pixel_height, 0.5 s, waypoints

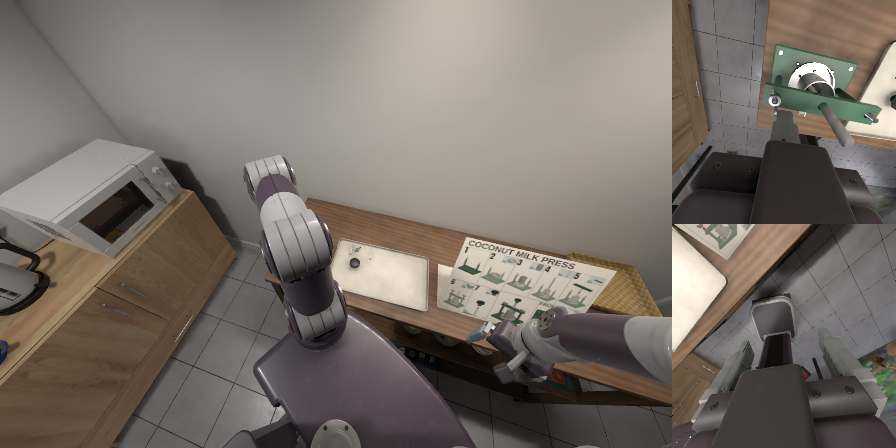R 374 611 81, 0 100 0, 68 0 -73, 94. L -203 721 504, 1 100 0, 96 -1 -27, 0. Base. Head 47 52. Camera 875, 0 79 61, 100 0 0

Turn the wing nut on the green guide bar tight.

R492354265 L277228153499500500500 B500500500
